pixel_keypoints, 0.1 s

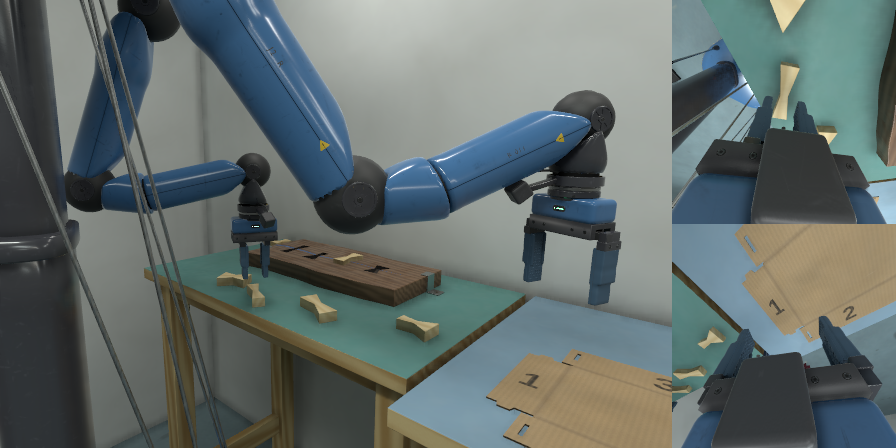R 320 83 621, -1 98 19, 43 17 -89, 94. L -180 106 980, -1 98 19, 95 -5 31, 33. Base. Camera 352, 1 -98 -18

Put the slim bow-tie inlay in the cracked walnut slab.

R734461500 L417493501430571501407574501 B500500500
